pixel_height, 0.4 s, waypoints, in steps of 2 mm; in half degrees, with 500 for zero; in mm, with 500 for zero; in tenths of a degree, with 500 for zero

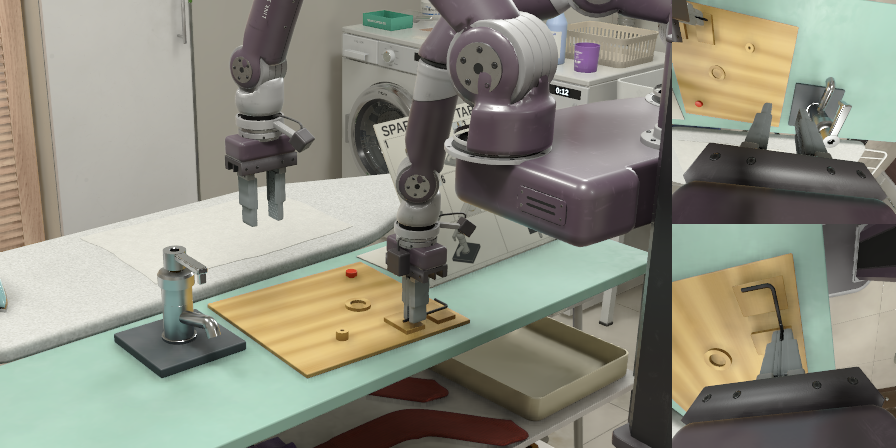R 126 726 1527, 1 100 1, 57 0 -82, 3. L -109 544 1486, 1 100 0, -82 1 -58, 34. Base. Camera 1621, 0 35 94, 100 0 0

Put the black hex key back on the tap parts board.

R415314445500500500497 L262213539500500500500 B500500500
